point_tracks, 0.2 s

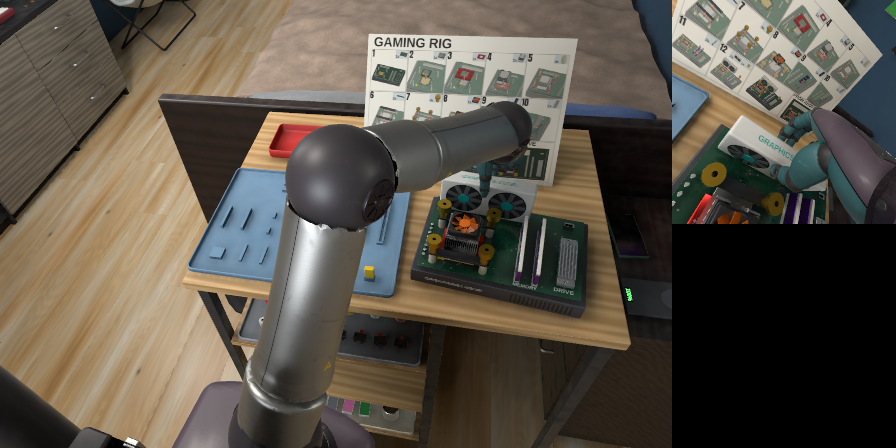R 280 -77 922, 9 68 73, 35 -71 62, 28, tips 14 26 124, 24 69 126, 6 69 125, -10 43 55, -22 42 51. Base. Camera 774, -8 -68 -73
0: (494.3, 129.3, 0.835)
1: (483.0, 190.3, 0.907)
2: (487.0, 173.7, 0.936)
3: (0.014, 0.026, 0.124)
4: (0.024, 0.069, 0.126)
5: (0.006, 0.069, 0.125)
6: (-0.010, 0.043, 0.055)
7: (-0.022, 0.042, 0.051)
base: (0.000, 0.000, 0.000)

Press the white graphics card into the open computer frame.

0: (495.1, 127.1, 0.832)
1: (484.3, 186.1, 0.909)
2: (487.0, 174.7, 0.929)
3: (0.015, 0.053, 0.114)
4: (0.023, 0.055, 0.122)
5: (0.005, 0.055, 0.120)
7: (-0.021, 0.042, 0.051)
